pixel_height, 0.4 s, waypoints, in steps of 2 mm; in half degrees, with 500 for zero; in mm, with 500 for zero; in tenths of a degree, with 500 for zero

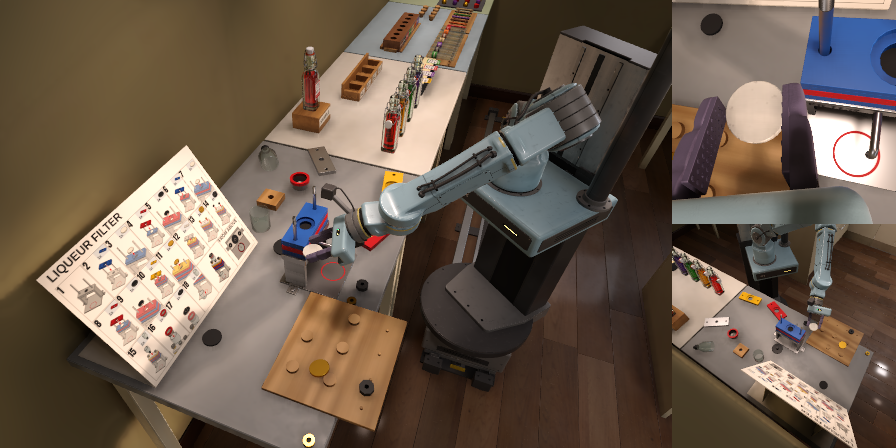R -34 667 647, -85 52 5, 6 -1 100, 39. Base. Camera 1689, 1 69 72, 100 -1 0

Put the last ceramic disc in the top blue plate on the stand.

R315199530501526503497 B500500500
